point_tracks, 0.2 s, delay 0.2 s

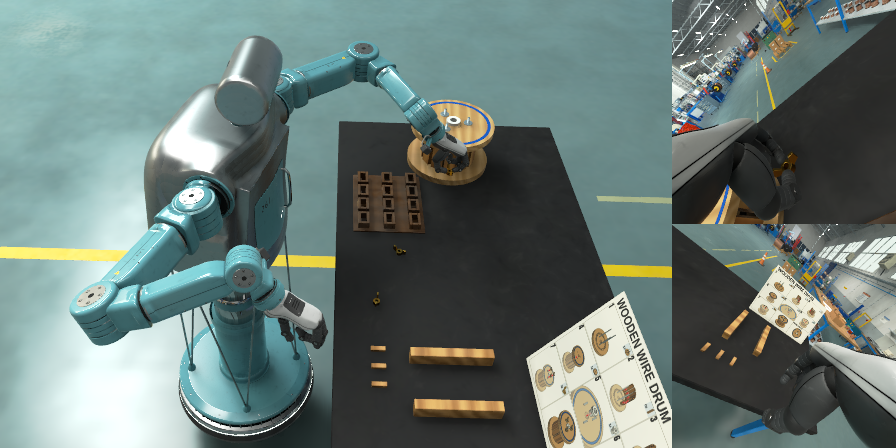R -65 232 1274, -2 72 70, 96 21 -19, 26, tips 16 18 124, 15 75 125, 6 43 74. L 325 -147 1831, -3 72 69, -99 8 -13, 5, tips 18 -32 107, 18 -59 108, 7 -45 63. Base. Camera 2157, 2 -72 -69
0: (301.4, 301.2, 1.191)
1: (291.7, 336.2, 1.279)
2: (313.4, 342.0, 1.270)
3: (0.016, 0.018, 0.124)
4: (0.015, 0.075, 0.125)
5: (0.006, 0.043, 0.074)
10: (454.8, 137.8, 1.747)
11: (443.9, 172.1, 1.829)
12: (452.4, 171.4, 1.832)
13: (0.018, -0.032, 0.107)
14: (0.018, -0.059, 0.108)
15: (0.007, -0.045, 0.063)
base: (0.000, 0.000, 0.000)

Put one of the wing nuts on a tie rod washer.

0: (301.3, 301.2, 1.191)
1: (291.7, 336.3, 1.279)
2: (313.2, 341.9, 1.270)
3: (0.015, 0.018, 0.124)
10: (454.7, 112.5, 1.805)
11: (444.9, 146.2, 1.889)
12: (451.7, 146.9, 1.887)
13: (0.018, -0.036, 0.105)
14: (0.019, -0.052, 0.104)
15: (0.006, -0.045, 0.063)
